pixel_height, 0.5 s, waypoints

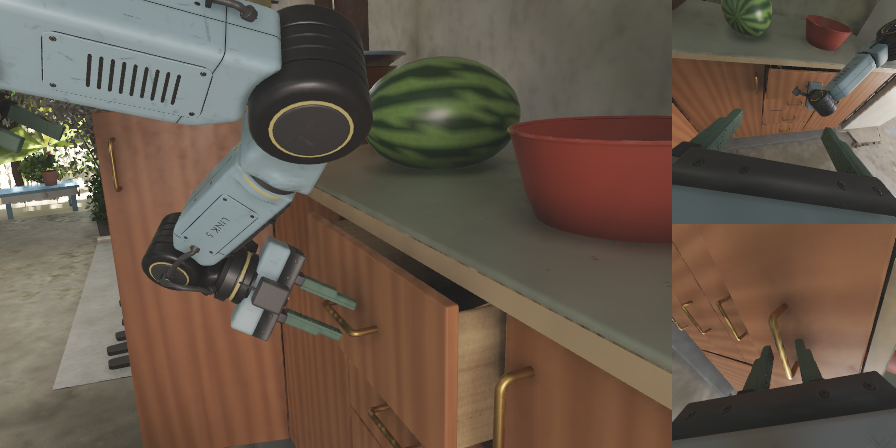R -10 295 649, 87 48 11, 46 -87 18, 31. L -404 65 754, 88 47 5, 5 1 -100, 110. Camera 367, -1 26 97, 100 4 0

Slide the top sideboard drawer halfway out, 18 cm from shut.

R331317072500500500469 L033135303
